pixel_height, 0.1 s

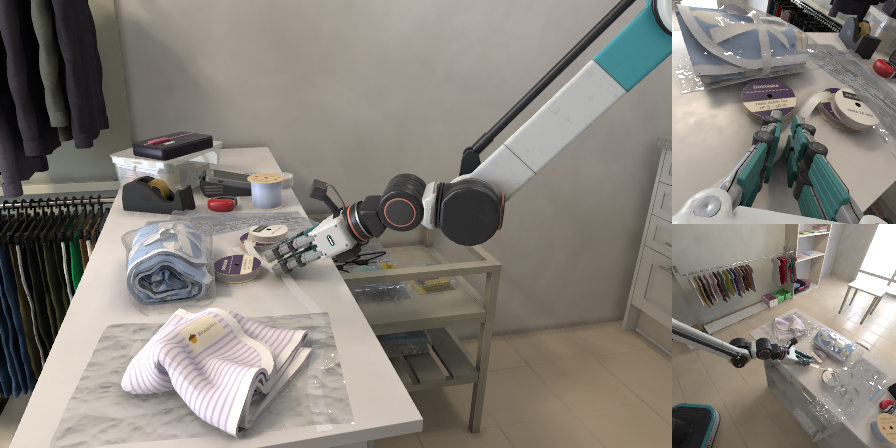R -92 399 871, -79 52 31, 36 0 93, 14. Camera 429, 0 36 93, 100 -1 0

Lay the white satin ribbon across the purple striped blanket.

R281257030500500500493
